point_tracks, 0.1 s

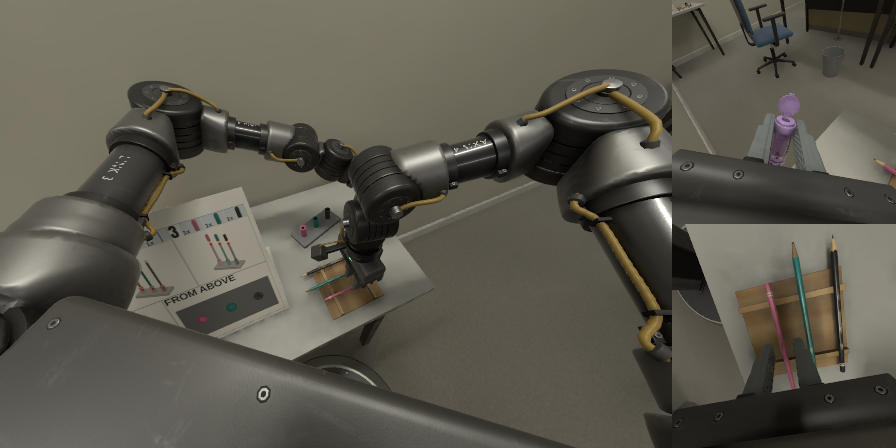R 41 127 526, -7 65 76, -44 -70 56, 24. L 173 -53 566, 86 45 22, -40 88 -24, 23. Base. Head 14 52. Camera 548, 0 -62 -78
0: (360.4, 248.5, 0.435)
1: (357.0, 285.3, 0.513)
2: (348.0, 269.6, 0.538)
10: (363.6, 178.4, 0.540)
11: (400.5, 209.4, 0.561)
12: (406.1, 194.6, 0.571)
base: (0.000, 0.000, 0.000)
head: (0.249, 0.901)

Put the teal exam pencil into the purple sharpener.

0: (362.5, 235.0, 0.441)
1: (349.7, 276.6, 0.510)
2: (341.0, 261.2, 0.535)
10: (363.8, 178.4, 0.540)
11: (402.2, 205.4, 0.564)
12: (404.8, 198.6, 0.569)
